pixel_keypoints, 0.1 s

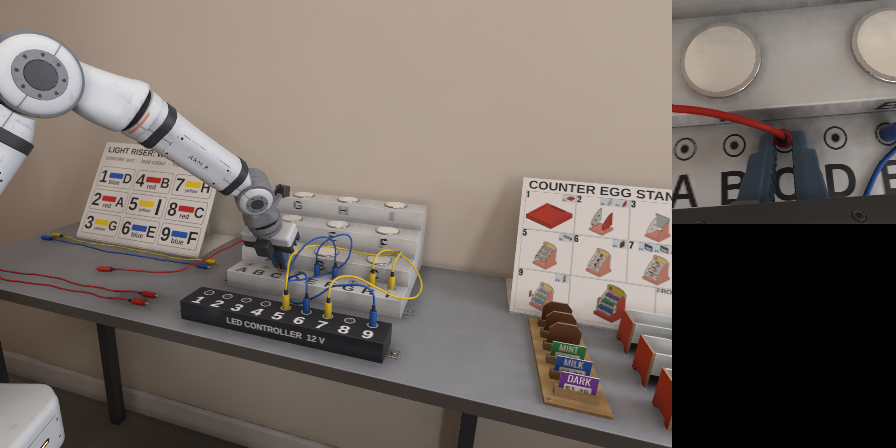R -124 86 969, 14 66 74, 95 12 -29, 11. Base. Camera 427, 3 -96 -29

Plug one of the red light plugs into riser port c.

R432510504440561501449563504 B500500500
